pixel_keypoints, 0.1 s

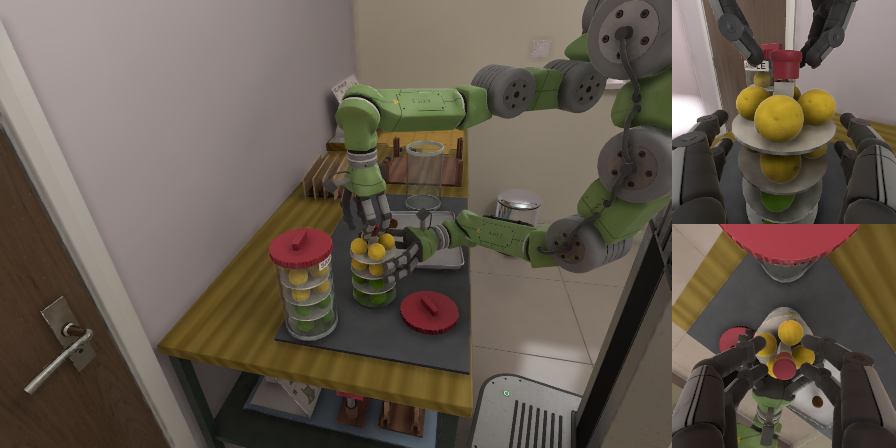R 66 6 827, 8 86 50, -51 -39 76, 38, tips 18 -27 146, 18 27 147, -18 27 146, -18 -27 147. L 93 73 878, -94 25 -21, -31 -45 84, 125, tips 18 71 147, 18 -71 147, -18 -71 147, -18 71 147. Base. Camera 632, -8 -86 -50

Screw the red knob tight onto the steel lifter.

R526428500535510503522496497i500500500m500500500r500500500 L583526499526523499549571499t500499499i500500500m500500500r500499500
